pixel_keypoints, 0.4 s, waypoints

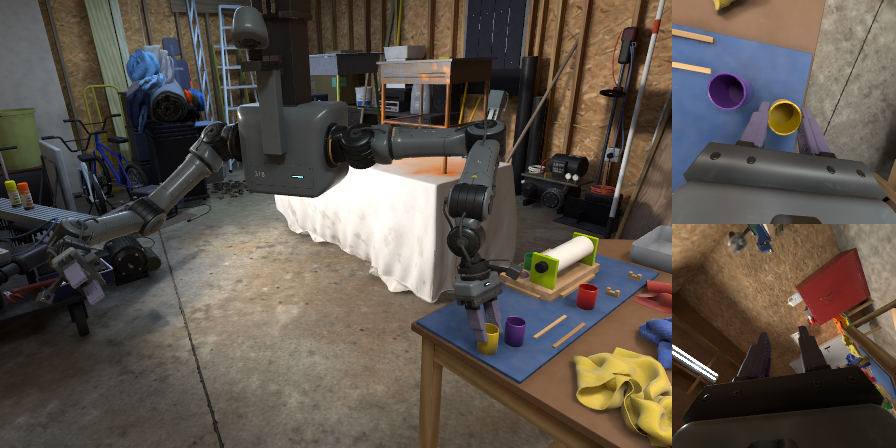R -482 127 830, 62 25 -74, 37 74 56, 40. L 330 233 928, 24 97 6, -80 23 -55, 41. Base. Camera 613, -4 -94 -35

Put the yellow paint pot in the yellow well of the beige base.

R242565500 L639562489644648492658636487 B500500500
